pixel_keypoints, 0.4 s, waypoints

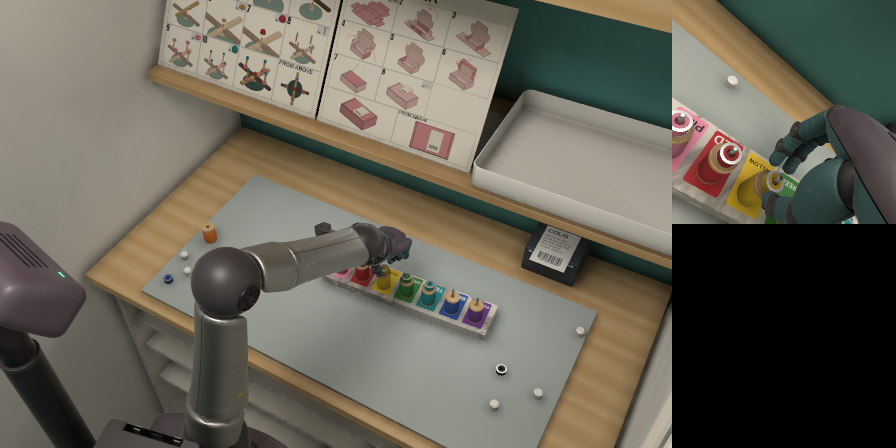R 100 85 1539, 6 64 76, 44 -70 56, 23, tips 16 27 125, 24 65 126, 7 66 125, -10 43 56, -22 42 51. Base. Camera 1277, -4 -69 -72

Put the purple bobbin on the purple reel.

R517480469513554466525521475t500490500i500512500m500510500r501499508l501498506 B500500500
